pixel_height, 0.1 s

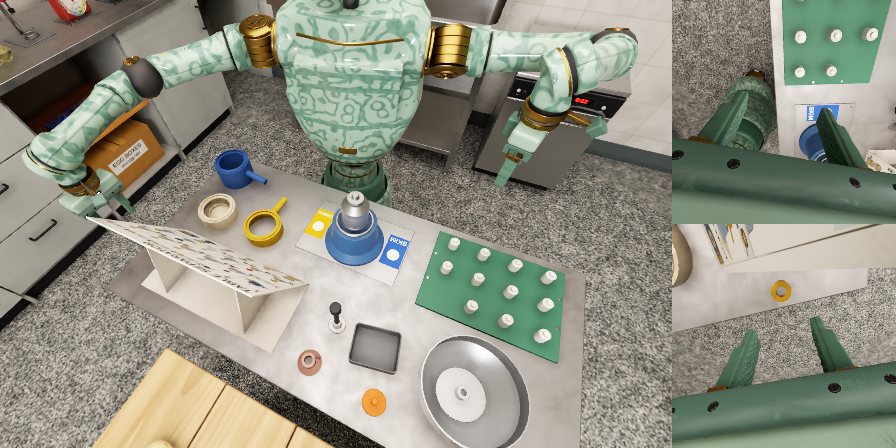R -574 614 458, 0 100 0, -44 0 -90, 54. L 345 476 460, 0 100 0, -65 0 -76, 73. Base. Camera 758, -3 82 57, 100 4 0

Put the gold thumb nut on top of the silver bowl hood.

R129226101500499500500 L509168282500500500500 B500500500
